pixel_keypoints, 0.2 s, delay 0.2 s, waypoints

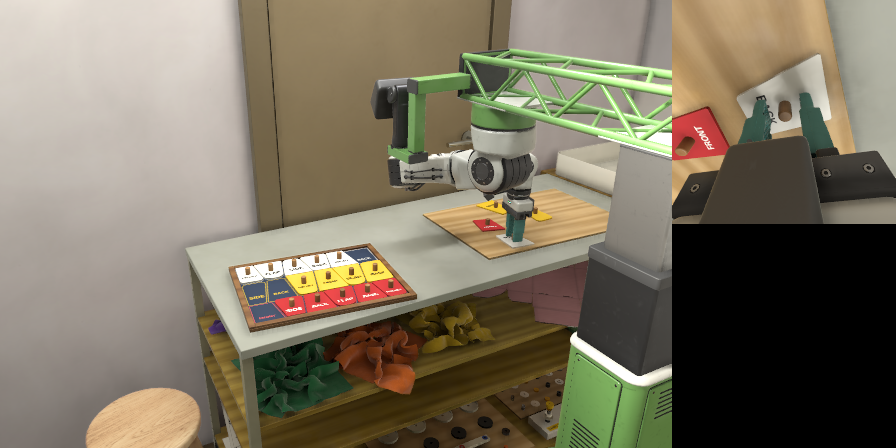R 536 33 1748, 3 92 39, 18 38 -91, 33. Base. Camera 762, -3 -92 -39

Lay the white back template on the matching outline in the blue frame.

R679459500675514492677517509 B500499500
